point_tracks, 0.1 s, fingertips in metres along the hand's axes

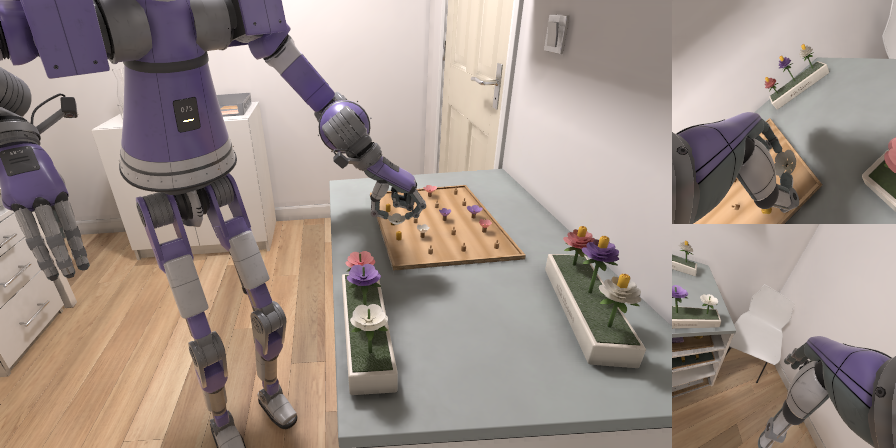R -360 29 566, 6 88 47, 61 34 -72, 96, tips 15 -12 123, 21 106 124, 4 106 125, -13 107 122. L 130 -9 897, 7 88 47, -99 -2 17, 20, tips 17 -22 106, 17 -71 108, 6 -44 66, -10 -41 59. Base. Camera 542, -6 -88 -47
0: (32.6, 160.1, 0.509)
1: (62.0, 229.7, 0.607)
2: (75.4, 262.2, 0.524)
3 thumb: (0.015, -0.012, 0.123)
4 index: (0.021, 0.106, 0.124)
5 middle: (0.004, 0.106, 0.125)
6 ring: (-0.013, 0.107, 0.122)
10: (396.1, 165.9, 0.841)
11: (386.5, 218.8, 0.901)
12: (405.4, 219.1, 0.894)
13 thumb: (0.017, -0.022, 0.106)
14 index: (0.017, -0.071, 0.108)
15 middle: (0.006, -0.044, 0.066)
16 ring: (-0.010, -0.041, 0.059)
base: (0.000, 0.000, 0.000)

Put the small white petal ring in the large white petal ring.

0: (32.6, 160.1, 0.509)
1: (62.1, 229.7, 0.607)
2: (75.6, 262.2, 0.524)
10: (392.4, 170.6, 0.790)
11: (386.3, 226.2, 0.849)
12: (398.8, 226.9, 0.843)
13 thumb: (0.016, -0.024, 0.105)
14 index: (0.017, -0.067, 0.106)
